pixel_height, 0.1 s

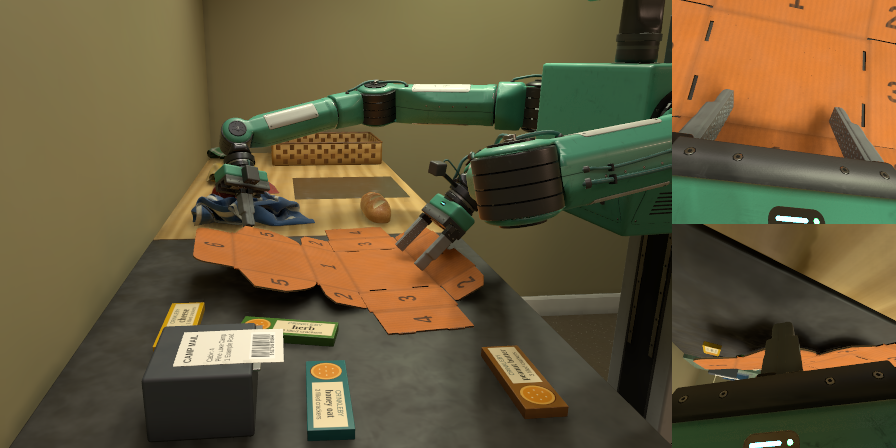R -186 336 1165, 20 77 -60, 75 28 60, 0. L 146 353 1016, -68 72 -15, -20 1 98, 103. Base. Camera 382, 0 28 96, 100 0 0

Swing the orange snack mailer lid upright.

R244223043498516489500 L411252029 B500500500
